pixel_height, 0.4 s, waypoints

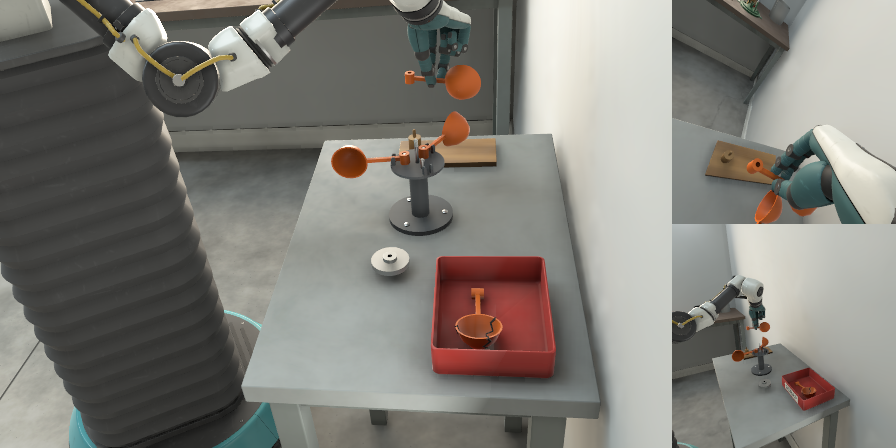R 93 447 970, 2 100 0, 50 -1 87, 1, tips 15 38 125, 24 54 126, 7 56 125, -10 43 55, -22 42 51. Base. Camera 635, -8 59 80, 99 13 0

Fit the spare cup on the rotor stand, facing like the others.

R432096199500554497499t502514495i498492497m499494497r500500500l500500500 B500500500
